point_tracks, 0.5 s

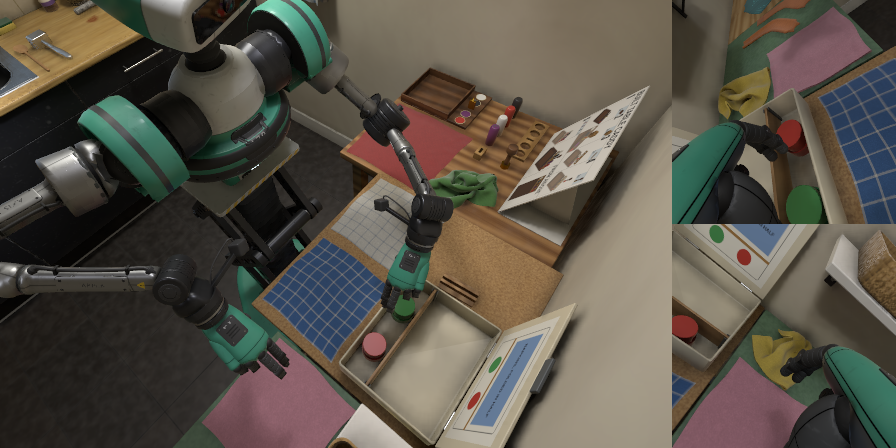R -137 230 676, 6 54 84, 77 51 -38, 92, tips 15 -7 124, 24 98 125, 6 101 125, -10 40 66, -21 39 60. L 142 146 844, 8 53 84, 48 -76 44, 85, tips 15 4 124, 24 -96 125, 7 -97 125, -10 -40 66, -22 -39 59. Base. Camera 926, -7 -54 -84
0: (243.2, 328.1, 0.575)
1: (240.4, 328.7, 0.697)
2: (282.3, 367.2, 0.655)
3: (0.015, -0.007, 0.124)
4: (0.024, 0.098, 0.125)
5: (0.006, 0.101, 0.125)
6: (-0.010, 0.040, 0.066)
7: (-0.021, 0.039, 0.060)
10: (400.1, 263.3, 0.743)
11: (405.6, 267.8, 0.866)
12: (387.1, 305.8, 0.821)
13: (0.015, 0.004, 0.124)
14: (0.024, -0.096, 0.125)
15: (0.007, -0.097, 0.125)
16: (-0.010, -0.040, 0.066)
17: (-0.022, -0.039, 0.059)
base: (0.000, 0.000, 0.000)

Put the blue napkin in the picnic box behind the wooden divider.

0: (277.5, 311.4, 0.684)
1: (270.8, 315.3, 0.805)
2: (307.5, 346.0, 0.764)
3: (0.015, -0.004, 0.125)
5: (0.006, 0.098, 0.125)
10: (381.8, 255.0, 0.783)
11: (381.3, 258.2, 0.912)
12: (379.1, 299.2, 0.856)
13: (0.015, 0.005, 0.124)
14: (0.024, -0.098, 0.125)
15: (0.006, -0.098, 0.125)
17: (-0.021, -0.039, 0.059)
